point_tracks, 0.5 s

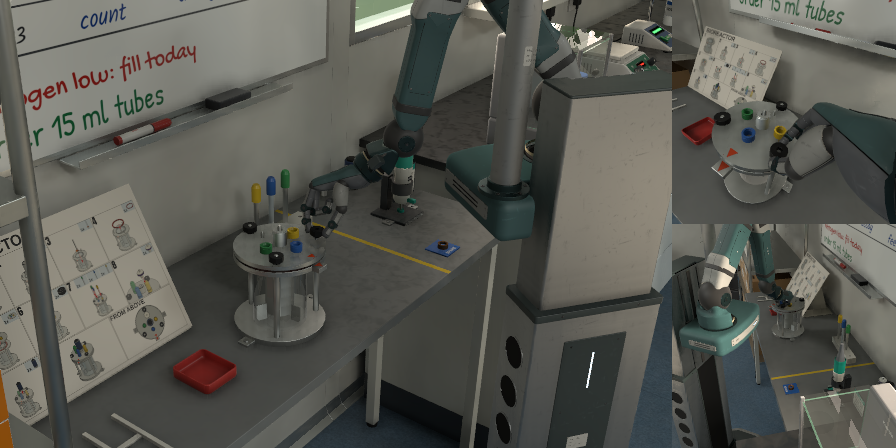R -33 9 1677, -26 97 1, -89 -24 38, 10, tips 15 30 124, 15 67 125, 6 44 63. Base. Camera 956, 2 -89 -45
0: (333.6, 166.8, 1.676)
1: (324.6, 229.6, 1.671)
2: (310.6, 225.8, 1.683)
3: (0.015, 0.030, 0.124)
4: (0.015, 0.067, 0.125)
5: (0.006, 0.044, 0.063)
base: (0.000, 0.000, 0.000)

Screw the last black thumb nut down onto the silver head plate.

0: (333.7, 167.3, 1.676)
1: (325.9, 230.4, 1.671)
2: (309.5, 225.9, 1.684)
3: (0.015, 0.027, 0.124)
4: (0.015, 0.070, 0.125)
5: (0.006, 0.045, 0.063)
base: (0.000, 0.000, -0.001)
